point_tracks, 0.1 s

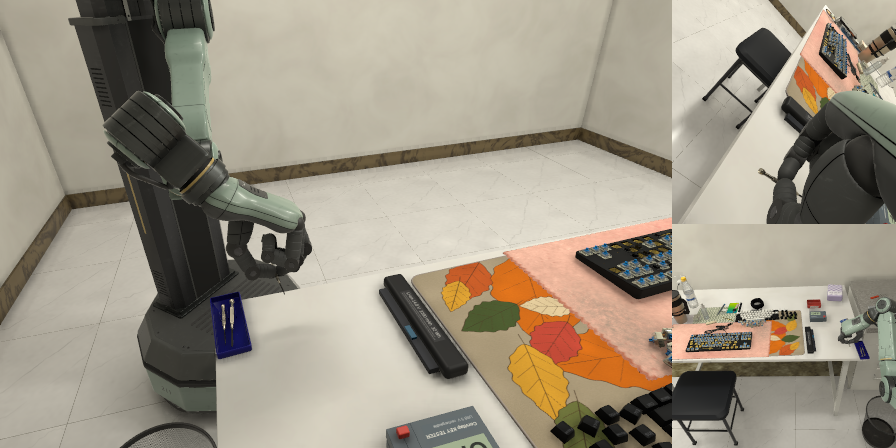R -85 78 613, 9 93 36, 97 -17 19, 0, tips 22 47 129, 25 64 131, 8 54 76, -14 51 67. Camera 432, -4 -87 -49
0: (264.2, 198.5, 0.570)
1: (269.8, 278.4, 0.611)
2: (283.5, 275.8, 0.615)
3: (0.022, 0.047, 0.129)
4: (0.025, 0.064, 0.131)
5: (0.008, 0.054, 0.076)
6: (-0.014, 0.051, 0.067)

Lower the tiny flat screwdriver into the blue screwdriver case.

0: (231.8, 205.8, 0.562)
1: (239.3, 286.3, 0.603)
2: (253.3, 283.5, 0.607)
3: (0.023, 0.053, 0.126)
4: (0.026, 0.057, 0.128)
5: (0.008, 0.053, 0.076)
6: (-0.013, 0.051, 0.068)
